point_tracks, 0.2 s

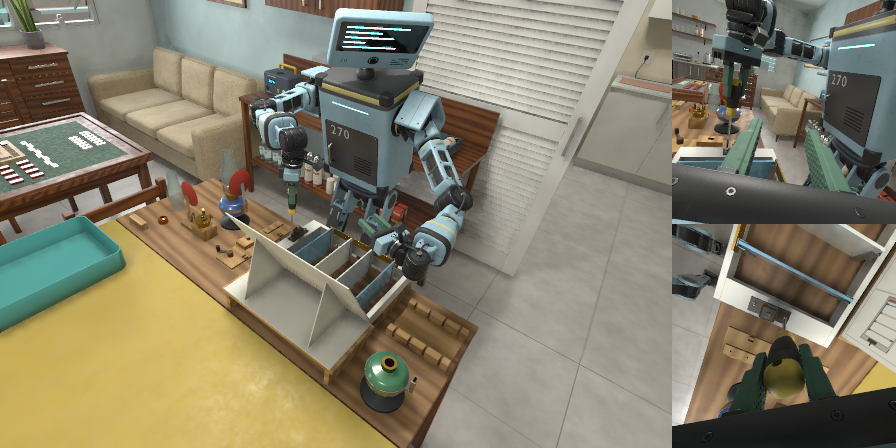R -146 -91 1253, -8 80 59, 0 59 -80, 33. L 102 -10 1142, -57 -58 58, 81 -28 51, 46. Base. Camera 942, 7 -80 -59
0: (291.9, 164.2, 1.182)
1: (292.4, 191.9, 1.274)
2: (290.9, 200.3, 1.232)
10: (393.9, 243.6, 1.072)
11: (376.4, 216.6, 1.159)
12: (359.8, 222.6, 1.125)
base: (0.000, 0.000, 0.000)

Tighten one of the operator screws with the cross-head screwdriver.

0: (291.6, 164.1, 1.182)
1: (290.3, 194.4, 1.260)
2: (292.5, 197.4, 1.246)
10: (393.9, 243.6, 1.072)
11: (376.4, 216.6, 1.159)
12: (359.8, 222.7, 1.125)
